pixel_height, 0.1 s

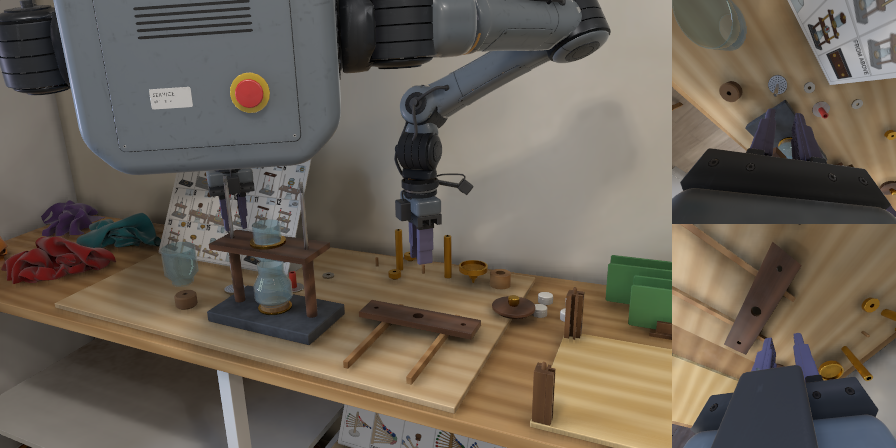R 137 469 1146, -1 100 -1, -25 1 97, 28. L -251 434 1307, -1 100 0, 96 1 26, 26. Base. Camera 611, -2 33 95, 100 7 0

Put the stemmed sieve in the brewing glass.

R420253141 L228233149500500500500 B500500500
